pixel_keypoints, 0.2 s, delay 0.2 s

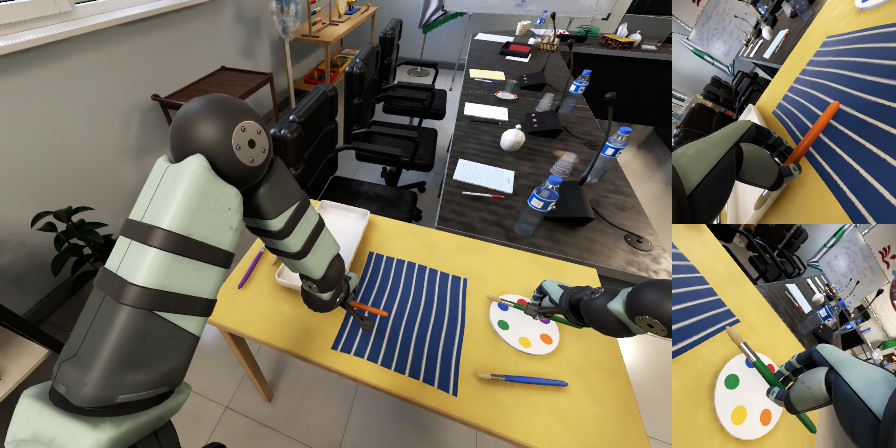R 418 182 612, 0 71 71, 36 -66 66, 10, tips 14 30 104, 17 53 105, 3 52 105, -11 52 102. L 25 177 672, -1 71 71, -40 64 -65, 10, tips 14 -30 103, 17 -52 105, 3 -52 105, -11 -52 102. Base. Camera 663, 0 -70 -71

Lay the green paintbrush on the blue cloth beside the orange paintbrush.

R731564519699621523698609512t500510497i500492498m500498499r500499499 L564562524555614526557603516t500489496i500507498m500504499r500501500 B500500500
